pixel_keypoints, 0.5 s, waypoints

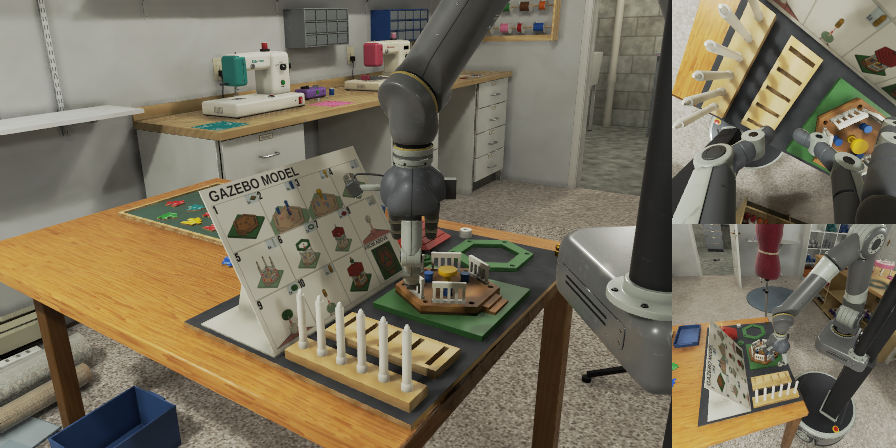R 123 71 927, 4 93 36, 15 -36 92, 24, tips 0 -25 176, 30 123 158, 0 23 178, -30 124 157. Base. Camera 527, -4 -94 -33

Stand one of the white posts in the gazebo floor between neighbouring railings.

R522466387522595382526574393t500500500i500502498m500500500r500500500 B500500500
